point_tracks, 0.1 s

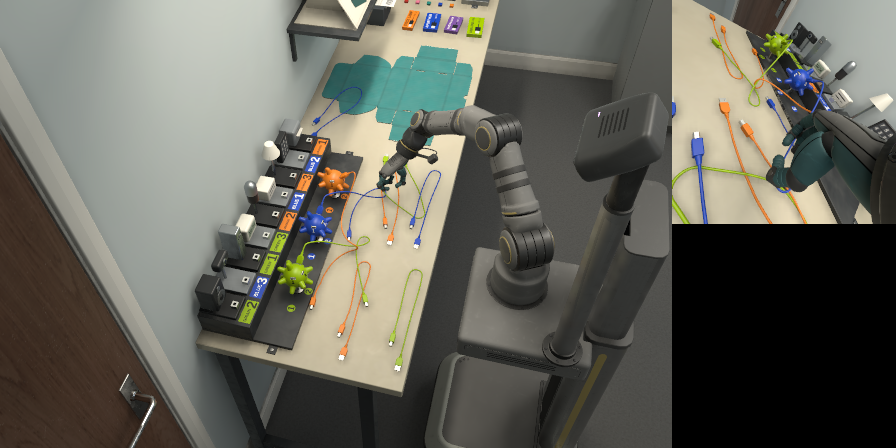R 161 -100 1916, 8 72 69, -94 28 -18, 8, tips 14 24 90, 15 54 91, 5 36 62. Base. Camera 1491, -7 -64 -77
0: (390.0, 155.3, 1.833)
1: (395.7, 186.9, 1.918)
2: (386.6, 189.6, 1.913)
3: (0.014, 0.024, 0.090)
4: (0.015, 0.054, 0.091)
5: (0.005, 0.036, 0.062)
base: (0.000, 0.000, 0.000)

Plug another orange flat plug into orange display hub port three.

0: (387.5, 157.0, 1.859)
1: (394.0, 185.9, 1.950)
2: (386.0, 190.8, 1.940)
3: (0.014, 0.023, 0.091)
4: (0.014, 0.056, 0.091)
5: (0.005, 0.037, 0.062)
